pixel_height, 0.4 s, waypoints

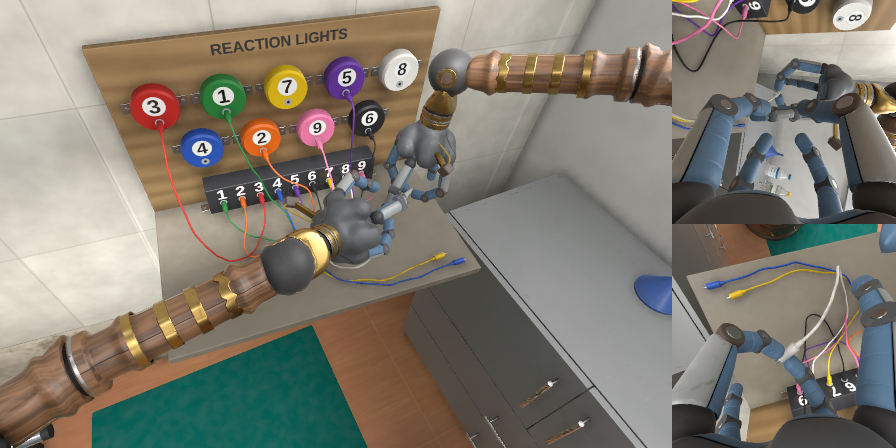R 193 660 647, -11 98 -15, -79 0 61, 7, tips 0 -13 162, 116 0 177, 0 14 161, -116 0 177. L 109 586 540, 57 34 75, -41 -67 62, 55, tips 0 37 179, 37 0 179, 0 -37 179, -37 0 179. Base. Camera 821, 3 77 64, 100 -4 0

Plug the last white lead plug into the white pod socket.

R408194161500500500493t500506496i500500500m500491494r500500500 L398194201500500499477t500488500i488500500m500513499r512500500 B500500500
